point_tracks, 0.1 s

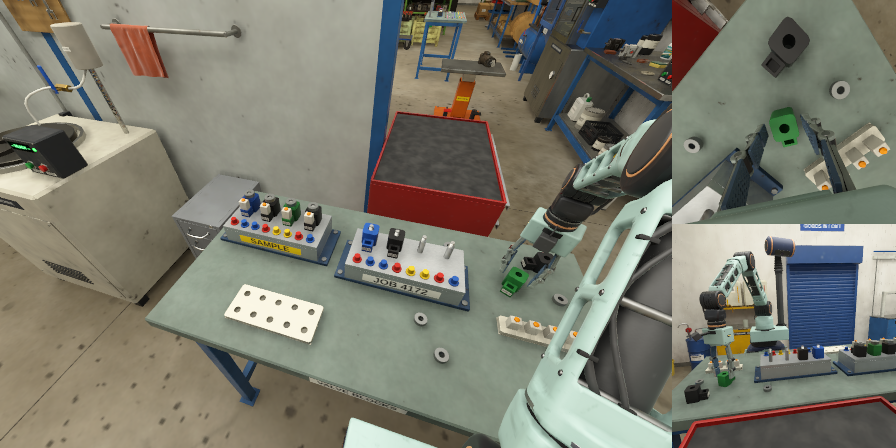R 485 128 714, -1 73 69, 71 48 -51, 60. Base. Head 17 44. Camera 640, 0 -72 -69
0: (543.3, 240.4, 0.631)
1: (503.5, 263.1, 0.734)
2: (535.5, 280.4, 0.693)
base: (0.000, 0.000, 0.000)
head: (0.292, 0.763)

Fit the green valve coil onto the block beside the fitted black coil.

0: (543.3, 240.3, 0.631)
1: (509.0, 266.0, 0.726)
2: (529.4, 277.0, 0.701)
